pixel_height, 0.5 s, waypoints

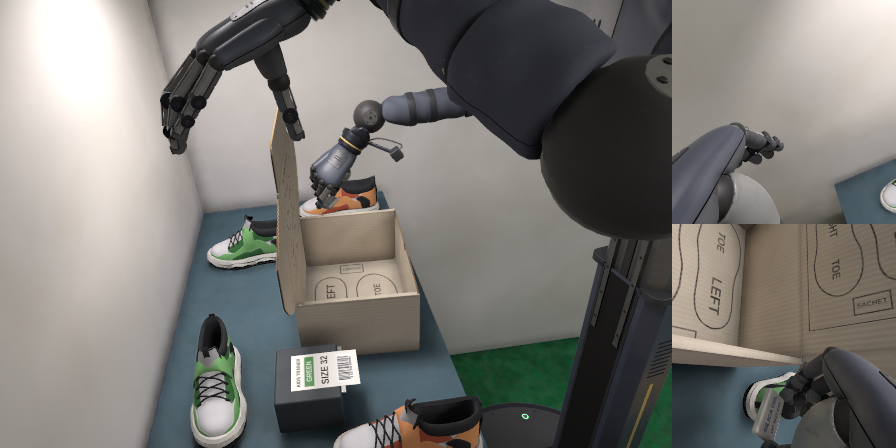R -70 566 1033, -32 89 33, -60 8 -80, 27, tips 13 17 124, 15 73 125, 6 45 66, -10 42 58, -22 41 53. L -113 174 472, -13 99 -4, 96 14 26, 96, tips 15 12 123, 21 -106 124, 4 -106 125, -13 -107 122, -28 -104 102. Base. Camera 718, -4 53 85, 100 8 0

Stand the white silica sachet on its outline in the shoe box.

R331205176507542503484t501513499i501488498m500500498r500501499l501500499 L238132543
